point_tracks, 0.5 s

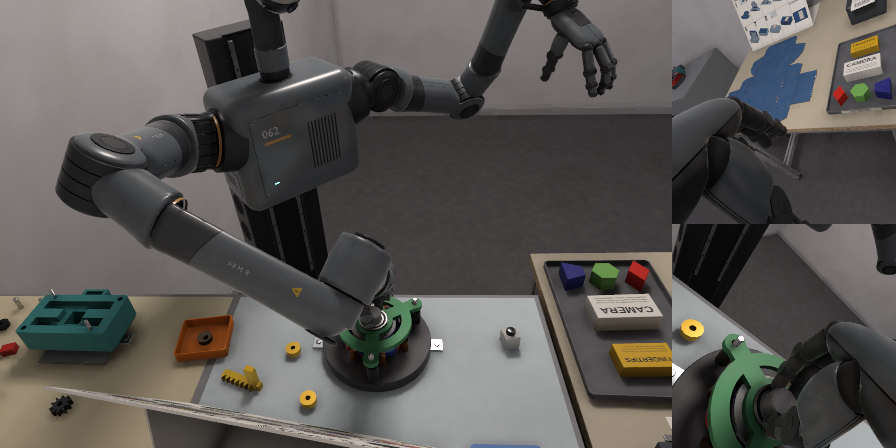R 57 146 775, 16 81 57, 16 -59 79, 21, tips 17 28 123, 25 66 124, 6 66 125, -14 43 56. L 480 -291 957, 12 80 59, -53 -45 72, 96, tips 17 13 122, 29 -106 123, 6 -107 125, -18 -107 121. Base. Camera 663, -12 -80 -58
0: (360.2, 255.8, 0.706)
1: (368.1, 320.6, 0.759)
2: (370.7, 302.2, 0.791)
3: (0.017, 0.028, 0.123)
4: (0.025, 0.066, 0.124)
5: (0.006, 0.066, 0.125)
6: (-0.014, 0.043, 0.056)
10: (580.6, 18.8, 0.887)
11: (545.2, 74.6, 0.999)
12: (595.8, 87.6, 0.915)
13: (0.017, 0.013, 0.122)
14: (0.029, -0.106, 0.123)
15: (0.006, -0.107, 0.125)
16: (-0.018, -0.107, 0.121)
base: (0.000, 0.000, 0.000)

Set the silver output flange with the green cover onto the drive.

0: (360.8, 260.4, 0.712)
1: (369.1, 321.0, 0.770)
2: (370.8, 309.2, 0.791)
3: (0.020, 0.052, 0.115)
4: (0.024, 0.055, 0.121)
5: (0.006, 0.054, 0.120)
6: (-0.013, 0.043, 0.056)
10: (580.4, 18.8, 0.887)
11: (545.1, 74.6, 0.999)
12: (595.7, 87.6, 0.916)
